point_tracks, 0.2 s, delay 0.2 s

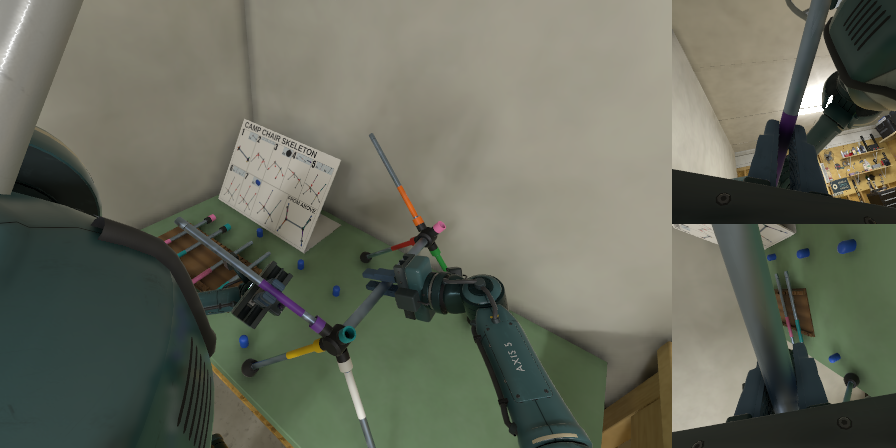R 70 110 622, -76 -3 65, 27 89 36, 18. L -96 103 480, 38 -24 -90, -53 74 -42, 11. Base. Camera 677, 8 -78 -61
0: (428.7, 289.2, 0.543)
1: (368.5, 270.6, 0.615)
2: (373.0, 286.7, 0.629)
10: (259.1, 293.7, 0.588)
11: (265.4, 299.2, 0.474)
12: (278.0, 282.2, 0.487)
base: (0.000, 0.000, 0.000)

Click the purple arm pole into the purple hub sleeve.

0: (427.3, 292.7, 0.548)
1: (368.7, 278.0, 0.623)
2: (371.1, 286.3, 0.630)
10: (268.8, 301.2, 0.592)
11: (280.0, 305.2, 0.481)
12: (287.9, 294.2, 0.489)
